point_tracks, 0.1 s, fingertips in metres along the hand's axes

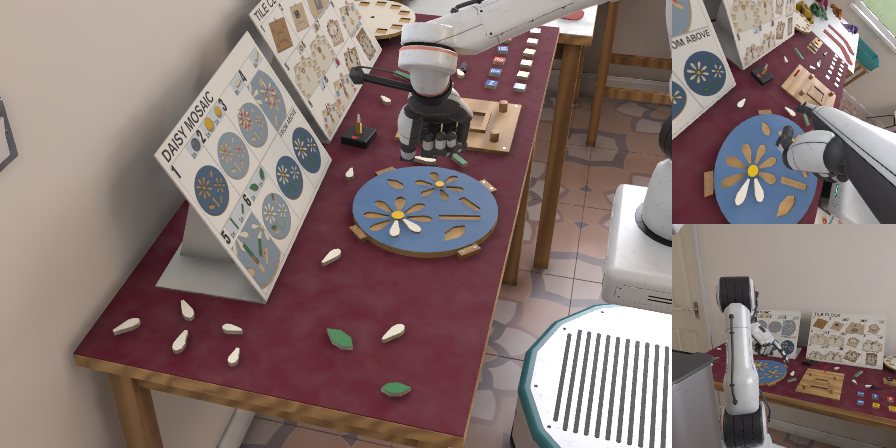R 144 -80 1559, -3 92 40, 26 -38 89, 0, tips 47 111 134, 38 203 138, 8 57 91, -14 53 85, -31 52 81. Base. Camera 969, -3 -79 -61
0: (422.5, 111.2, 1.511)
1: (416.6, 179.4, 1.550)
2: (418.6, 175.6, 1.568)
3 thumb: (0.047, 0.111, 0.134)
4 index: (0.038, 0.203, 0.138)
5 middle: (0.008, 0.057, 0.091)
6 ring: (-0.014, 0.053, 0.085)
7 little: (-0.031, 0.052, 0.081)
base: (0.000, 0.000, 0.000)

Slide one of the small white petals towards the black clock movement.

0: (420.8, 108.2, 1.520)
1: (417.6, 176.5, 1.557)
2: (418.2, 172.7, 1.576)
3 thumb: (0.047, 0.111, 0.135)
5 middle: (0.008, 0.056, 0.091)
